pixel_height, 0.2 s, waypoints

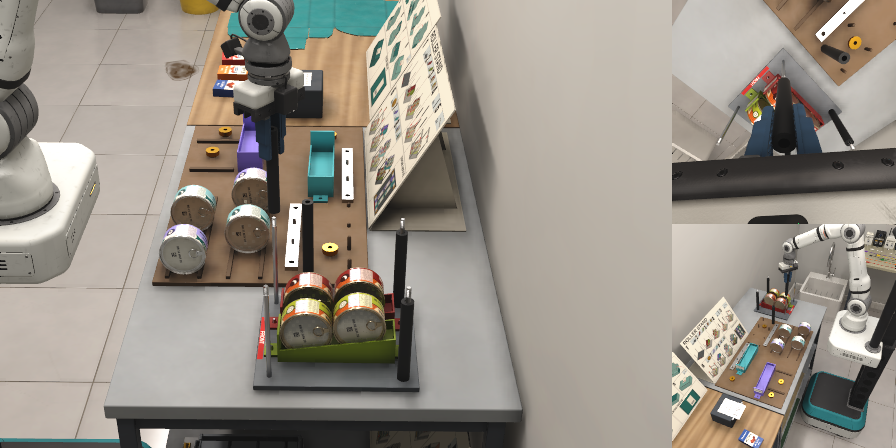R -96 728 1360, 0 100 0, 64 -1 76, 18. Base. Camera 1044, 0 54 84, 100 -1 0

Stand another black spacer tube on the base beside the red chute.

R270151310499500500494 B500500500
